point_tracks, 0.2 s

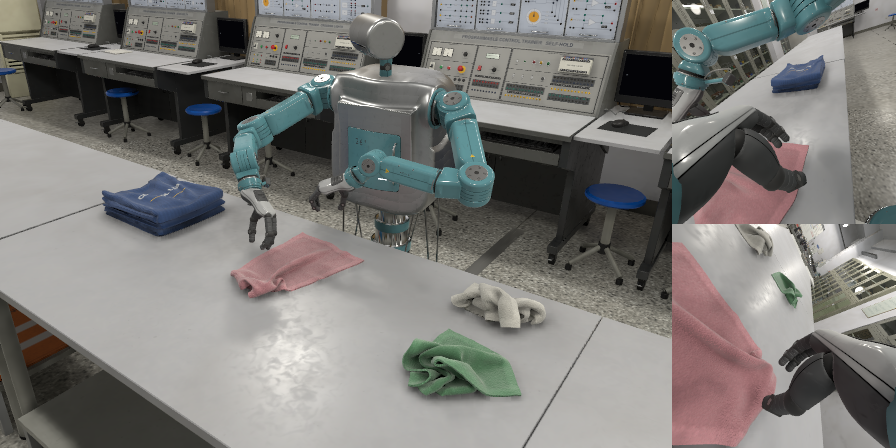R -205 46 1526, -18 97 17, 65 24 -72, 52, tips 15 13 124, 21 80 125, 4 80 125. L -21 -55 1718, -10 67 74, 100 6 8, 52, tips 15 -13 125, 21 -80 126, 4 -80 125. Base. Camera 1598, 0 -91 -42
0: (265.4, 196.2, 1.505)
1: (251.1, 236.6, 1.552)
2: (265.8, 243.8, 1.500)
3: (0.015, 0.013, 0.124)
4: (0.021, 0.080, 0.125)
5: (0.004, 0.080, 0.125)
10: (331.8, 175.8, 1.629)
11: (340.0, 205.6, 1.720)
12: (316.3, 204.2, 1.715)
13: (0.015, -0.013, 0.125)
14: (0.021, -0.080, 0.126)
15: (0.004, -0.080, 0.125)
base: (0.000, 0.000, 0.000)

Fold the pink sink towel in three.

0: (265.4, 196.3, 1.505)
1: (251.1, 236.6, 1.552)
2: (265.8, 243.8, 1.500)
5: (0.005, 0.081, 0.125)
10: (334.7, 182.7, 1.602)
11: (343.7, 216.0, 1.682)
12: (319.9, 217.6, 1.668)
15: (0.004, -0.080, 0.126)
